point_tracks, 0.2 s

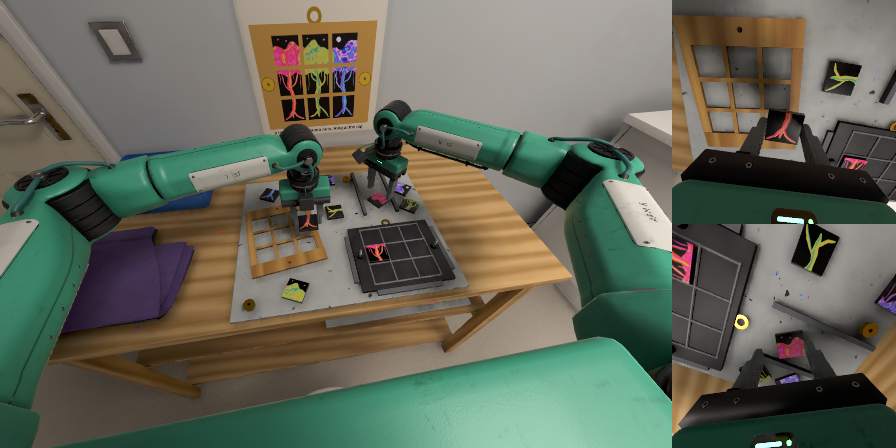R 130 -101 731, -1 67 74, -68 -55 49, 60. L -73 -11 641, -2 66 75, 99 -11 12, 49. Base. Head -10 49. Camera 556, 0 -66 -75
0: (385.6, 152.6, 0.642)
1: (389.8, 195.3, 0.711)
2: (368.9, 182.2, 0.750)
10: (303.2, 182.3, 0.551)
11: (320.1, 217.3, 0.645)
12: (293.4, 220.3, 0.637)
base: (0.000, 0.000, 0.000)
head: (-0.168, 0.850)

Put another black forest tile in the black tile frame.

0: (385.1, 153.5, 0.662)
1: (389.6, 194.4, 0.733)
2: (368.5, 182.2, 0.770)
10: (326.9, 192.4, 0.527)
11: (339.0, 227.6, 0.621)
12: (315.5, 230.3, 0.614)
head: (-0.171, 0.851)
